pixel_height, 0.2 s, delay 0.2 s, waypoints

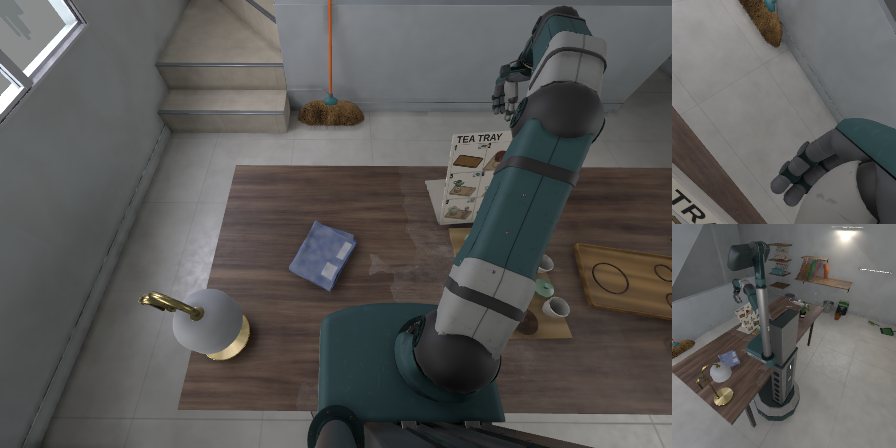R 468 537 670, 20 92 -33, -3 34 94, 36, tips 15 21 125, 21 72 126, 4 72 125. Base. Head 0 60. Camera 848, 0 87 50, 100 0 0

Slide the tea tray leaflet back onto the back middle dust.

R499124280489498505499t500501500i500500500m500500500 B500500500 E503499
